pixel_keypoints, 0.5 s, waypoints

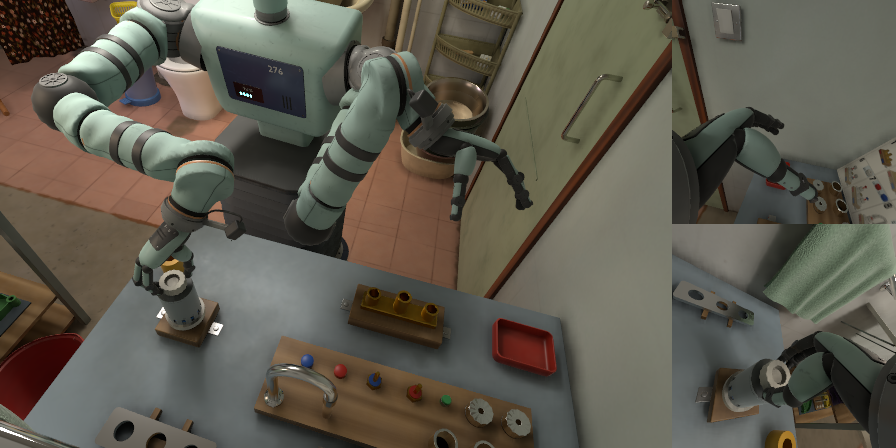R -267 92 617, -9 66 74, -78 42 -46, 36, tips 13 14 104, 18 63 106, 3 62 106. L 200 -22 490, 18 98 -4, -97 17 -19, 81, tips 13 10 103, 18 -89 104, 3 -89 105. Base. Camera 689, 9 -66 -75

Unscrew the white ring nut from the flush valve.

R316512499340567500332596502t501521495i499488497m500494497 L634338500617482500686463500 B500500500
